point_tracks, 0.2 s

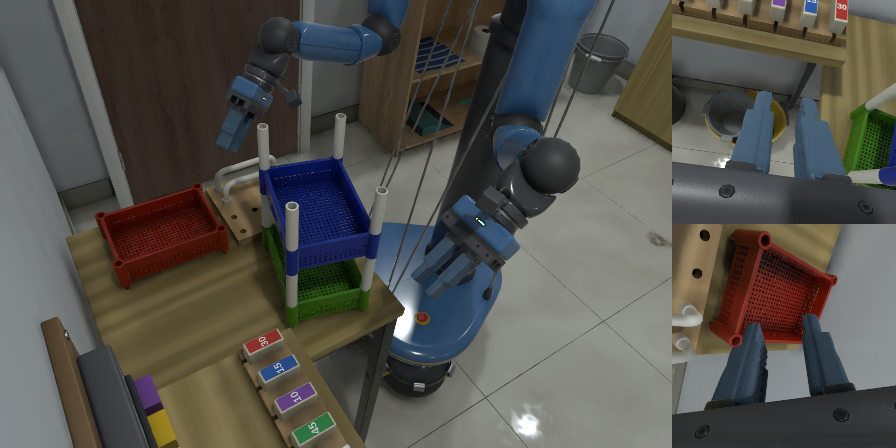R -210 -158 1019, -45 89 10, -19 1 -98, 31. L 129 81 725, -69 71 15, -53 -63 57, 21. Base. Camera 1582, 6 -69 -72
0: (254.7, 86.3, 1.007)
1: (232.9, 144.0, 1.044)
2: (222.7, 140.4, 0.994)
10: (491.2, 220.0, 0.707)
11: (418.7, 270.9, 0.736)
12: (437.3, 291.6, 0.713)
base: (0.000, 0.000, 0.000)

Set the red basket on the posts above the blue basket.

0: (236.3, 97.4, 1.007)
1: (209.8, 150.6, 1.050)
2: (204.4, 152.1, 1.000)
10: (491.3, 220.1, 0.707)
11: (418.8, 271.0, 0.737)
12: (437.4, 291.7, 0.713)
